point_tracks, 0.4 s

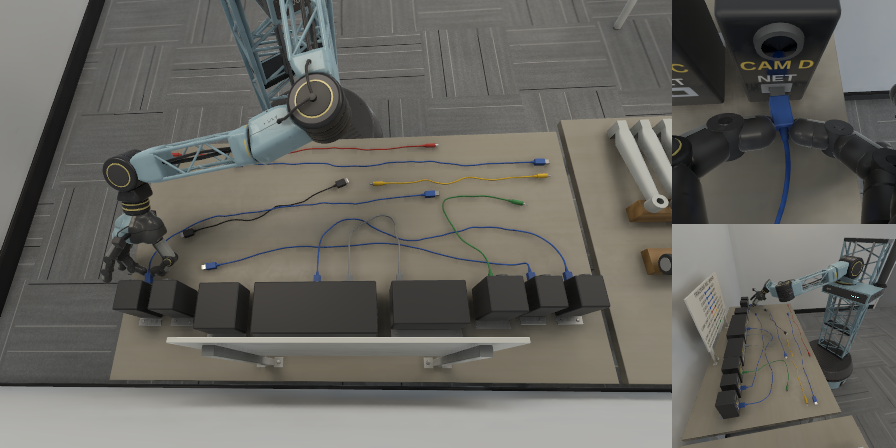R -485 128 993, -5 91 42, -99 -9 9, 10, tips 0 -19 157, 30 95 176, 0 15 160, -30 94 176. Base. Camera 976, -7 -38 -92
0: (140.2, 230.8, 0.943)
1: (153.4, 273.0, 0.992)
2: (142.4, 271.9, 0.994)
3: (0.000, -0.019, 0.157)
4: (0.030, 0.095, 0.176)
5: (0.000, 0.015, 0.160)
6: (-0.030, 0.094, 0.176)
base: (0.000, 0.000, 0.000)

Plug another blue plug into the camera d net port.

0: (141.0, 236.8, 0.939)
1: (151.3, 278.6, 0.989)
2: (144.0, 277.5, 0.991)
3: (0.000, -0.003, 0.149)
4: (0.030, 0.094, 0.176)
5: (0.000, -0.010, 0.145)
6: (-0.030, 0.094, 0.177)
